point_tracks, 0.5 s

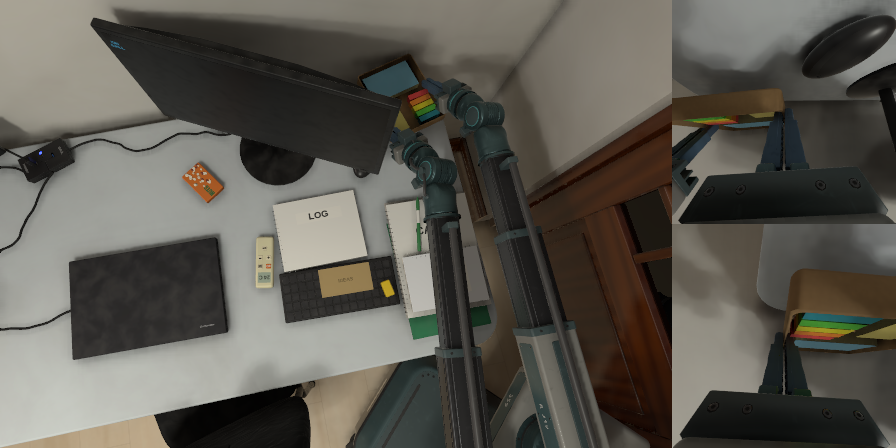R 241 -369 1116, -36 -56 75, -90 42 -11, 2. L 130 -244 1084, -35 -57 74, -90 42 -11, 2. Camera 1828, 1 -22 -98
0: (452.8, 97.7, 1.026)
1: (430.7, 80.8, 1.117)
2: (423.2, 84.1, 1.115)
10: (408.8, 147.7, 0.995)
11: (382.2, 129.0, 1.083)
12: (389.9, 125.5, 1.086)

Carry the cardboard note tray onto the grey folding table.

0: (450.0, 101.7, 1.046)
1: (428.1, 85.0, 1.137)
2: (421.6, 87.9, 1.135)
10: (407.5, 151.0, 1.015)
11: (381.9, 132.3, 1.104)
12: (388.7, 129.2, 1.106)
